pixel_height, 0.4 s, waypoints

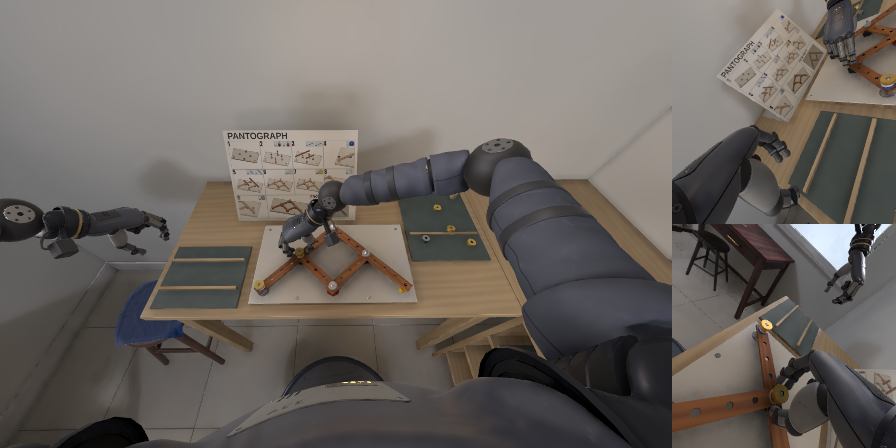R -106 570 335, 0 100 0, -99 0 -14, 30, tips 15 24 124, 24 69 126, 6 69 125, -10 40 66, -21 39 60. L -475 489 311, 0 100 0, -56 0 -83, 41, tips 15 -19 124, 24 -75 125, 6 -75 125, -10 -40 65, -21 -39 59. Base. Head -9 53. Camera 641, 0 80 61, 100 0 0

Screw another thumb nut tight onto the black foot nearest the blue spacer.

R299249071500424500492t501508499i499495499m500497499r500500499l499500499 L151242151500500500501t500500500i500500500m500500500r500500500l500499499 B500500500
